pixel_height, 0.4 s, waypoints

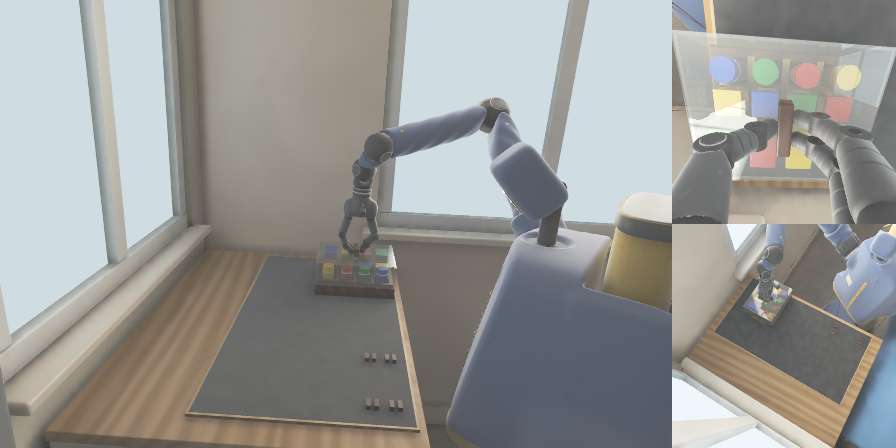R 93 530 1451, -3 100 1, -100 -3 4, 13, tips 0 -18 176, 15 18 178, -15 18 178. Base. Camera 672, 1 30 95, 100 -4 0

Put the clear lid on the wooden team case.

R356247140500500500508t500496499i500503500m500503500 B500500500
